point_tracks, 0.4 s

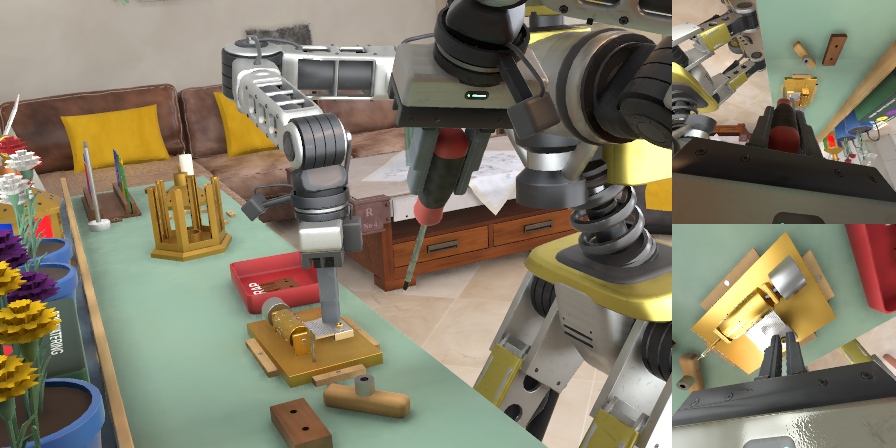R -6 106 932, 8 96 27, 5 -27 96, 8. L 90 -40 664, -13 70 71, -98 1 -18, 29. Base. Camera 388, -9 -96 -27
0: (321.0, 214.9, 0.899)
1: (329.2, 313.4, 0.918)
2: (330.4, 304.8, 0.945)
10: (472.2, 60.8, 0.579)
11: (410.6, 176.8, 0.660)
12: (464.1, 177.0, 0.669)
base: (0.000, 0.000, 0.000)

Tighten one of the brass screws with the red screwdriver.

0: (321.1, 214.9, 0.899)
1: (321.5, 312.4, 0.923)
2: (337.9, 305.7, 0.940)
10: (472.6, 60.2, 0.579)
11: (416.4, 176.3, 0.661)
12: (458.9, 176.5, 0.668)
